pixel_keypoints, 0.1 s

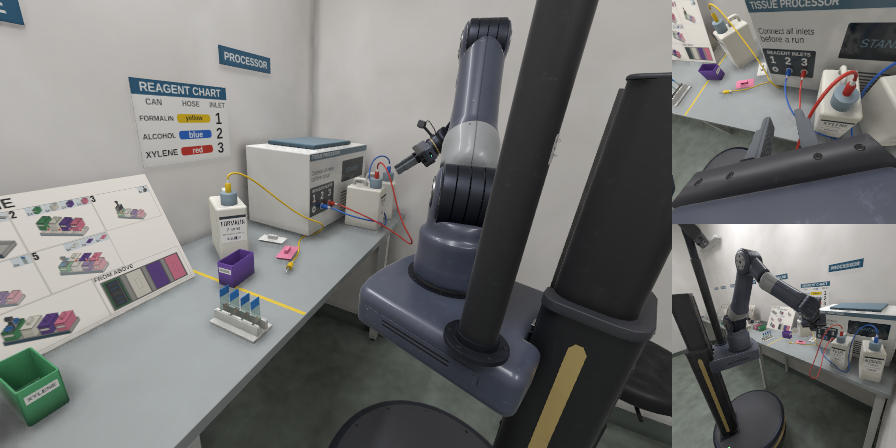R 218 -191 1041, -81 51 28, 4 -43 90, 32. Base. Camera 447, 5 -93 -35

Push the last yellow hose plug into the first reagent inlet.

R584390486556427476552420476 B500500500
